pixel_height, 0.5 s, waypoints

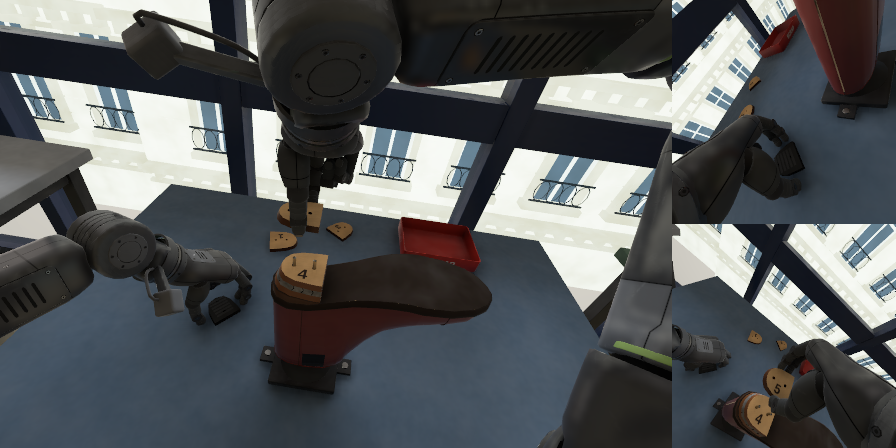R -15 212 292, 0 100 0, 5 0 100, 40, tips 16 19 124, 23 73 125, 6 75 125, -10 42 56, -22 41 51. L -149 467 336, 0 100 0, -72 0 -69, 59, tips 14 -10 125, 24 -83 125, 7 -83 126, -10 -40 66, -22 -39 60. Base. Camera 483, 7 61 79, 99 -11 0

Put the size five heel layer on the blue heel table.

R307188231500471499486t501510498i500495499m500494499r500500500l501499500 L223283076500500500501t500499500i500500500m500501500r500500500l500500500 B500500500
